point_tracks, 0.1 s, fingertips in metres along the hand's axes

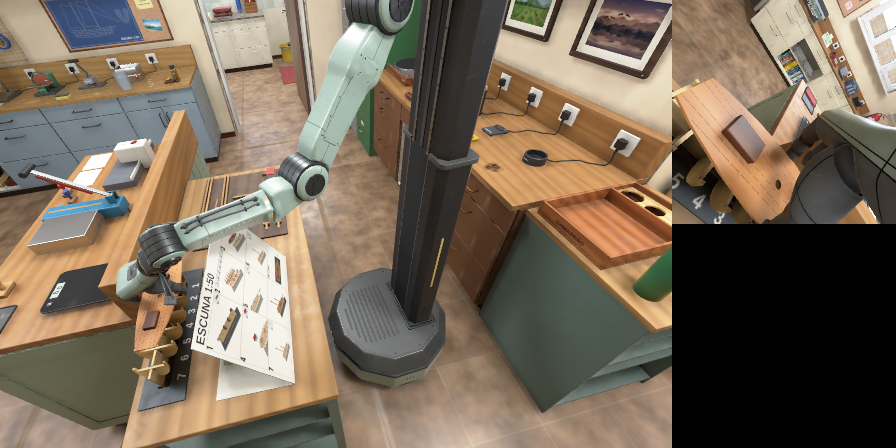R -462 182 790, -1 43 90, -98 19 -10, 61, tips 21 1 150, 20 110 151, 8 54 76, -13 52 67. Base. Camera 796, -7 -73 -68
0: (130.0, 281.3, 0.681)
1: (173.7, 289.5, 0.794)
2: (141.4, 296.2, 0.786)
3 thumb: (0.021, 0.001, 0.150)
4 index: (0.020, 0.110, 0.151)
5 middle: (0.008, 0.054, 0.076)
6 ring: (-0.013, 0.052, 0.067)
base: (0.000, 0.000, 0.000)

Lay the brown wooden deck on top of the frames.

0: (124.8, 296.1, 0.669)
1: (166.5, 303.4, 0.781)
2: (139.7, 309.1, 0.774)
3 thumb: (0.021, 0.010, 0.150)
4 index: (0.020, 0.102, 0.151)
5 middle: (0.008, 0.053, 0.077)
